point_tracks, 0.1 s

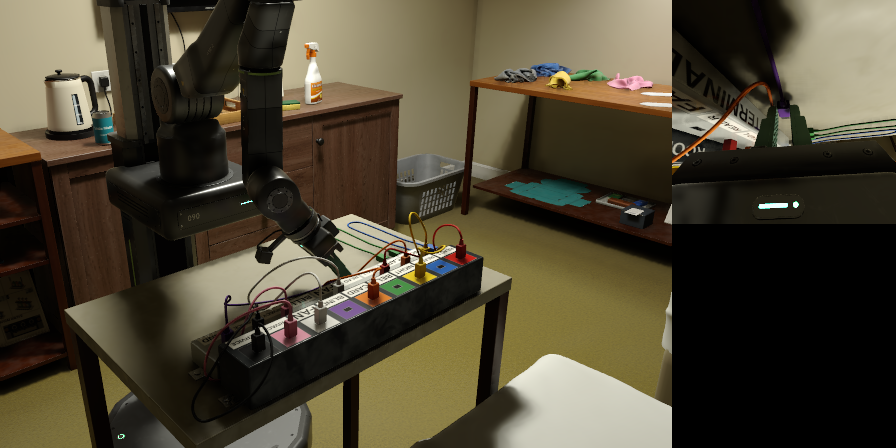R 10 91 1209, 52 65 56, -49 -31 82, 15. Base. Camera 566, 0 -93 -38
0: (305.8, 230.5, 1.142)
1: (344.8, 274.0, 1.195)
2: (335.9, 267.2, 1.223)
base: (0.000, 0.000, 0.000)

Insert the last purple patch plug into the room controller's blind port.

0: (300.0, 227.8, 1.150)
1: (337.1, 269.9, 1.208)
2: (332.1, 266.1, 1.225)
